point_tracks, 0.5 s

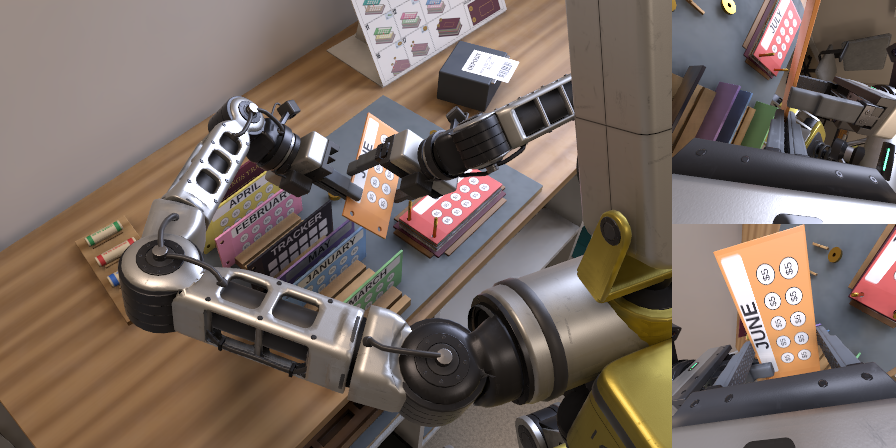R 65 -66 1045, -60 21 77, 77 42 48, 85. L 24 -47 1019, 77 43 48, 60 -21 -77, 3. Base. Camera 956, -5 -64 -77
0: (431.7, 159.3, 0.952)
1: (351.3, 165.3, 1.020)
2: (401.1, 195.7, 1.070)
10: (287.1, 154.5, 0.961)
11: (355.3, 190.2, 1.010)
12: (346.0, 194.0, 1.027)
base: (0.000, 0.000, 0.000)

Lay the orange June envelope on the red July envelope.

0: (431.7, 159.1, 0.952)
1: (353.9, 166.9, 1.022)
2: (399.1, 194.3, 1.068)
10: (278.6, 149.2, 0.955)
11: (350.2, 184.3, 0.998)
12: (336.1, 190.2, 1.025)
